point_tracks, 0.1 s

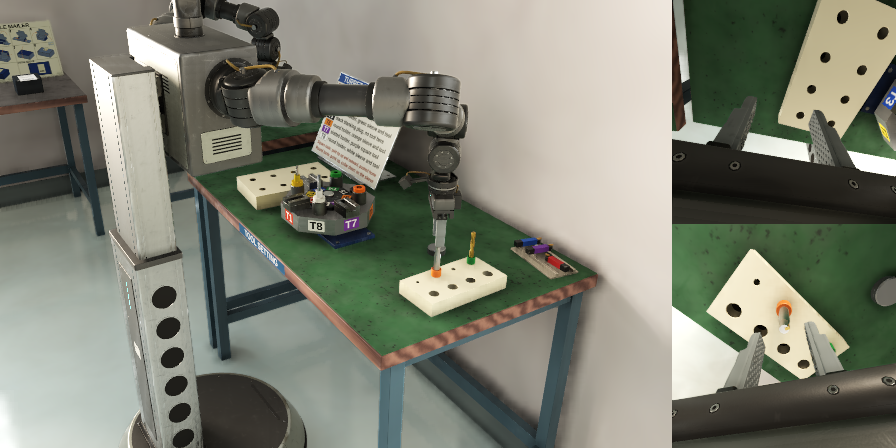R 244 29 1608, 1 89 45, 2 -45 89, 45. L -217 -357 2185, 0 90 44, 52 38 -77, 58. Base. Camera 889, 0 -89 -45
0: (441.0, 188.9, 1.554)
1: (439.3, 241.6, 1.579)
2: (436.3, 229.0, 1.637)
10: (265.8, 75.2, 2.131)
11: (273.0, 115.2, 2.155)
12: (262.3, 109.1, 2.215)
base: (0.000, 0.000, 0.000)

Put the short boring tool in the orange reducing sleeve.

0: (440.8, 190.6, 1.556)
1: (439.2, 243.3, 1.581)
2: (436.2, 230.6, 1.639)
10: (265.8, 75.3, 2.132)
11: (273.0, 115.3, 2.155)
12: (262.3, 109.2, 2.215)
